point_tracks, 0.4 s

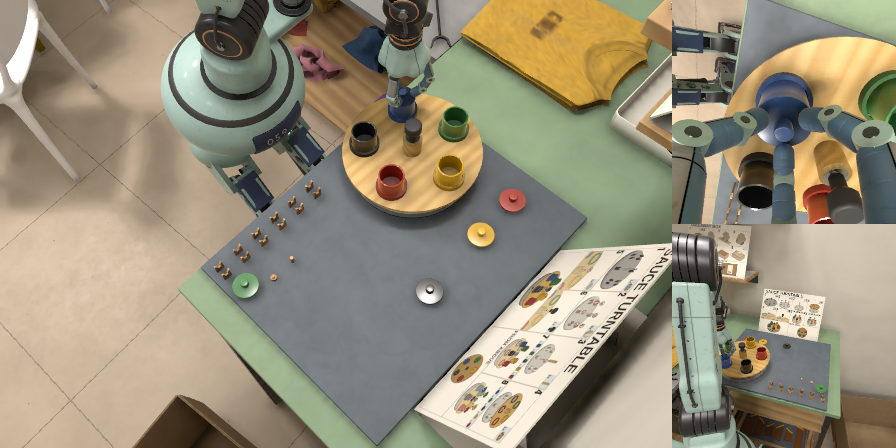R 132 -262 1279, 6 45 89, 52 75 -41, 28, tips 0 -22 147, 19 11 147, -18 11 146. Base. Camera 1171, -7 -44 -89
0: (403.8, 48.8, 1.172)
1: (395.2, 82.5, 1.288)
2: (408.8, 98.5, 1.269)
3: (0.000, -0.022, 0.147)
4: (0.019, 0.011, 0.147)
5: (-0.018, 0.011, 0.146)
base: (0.000, 0.000, 0.000)

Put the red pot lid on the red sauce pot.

0: (404.4, 43.7, 1.159)
1: (395.7, 78.2, 1.276)
2: (409.4, 94.3, 1.257)
5: (-0.019, 0.011, 0.146)
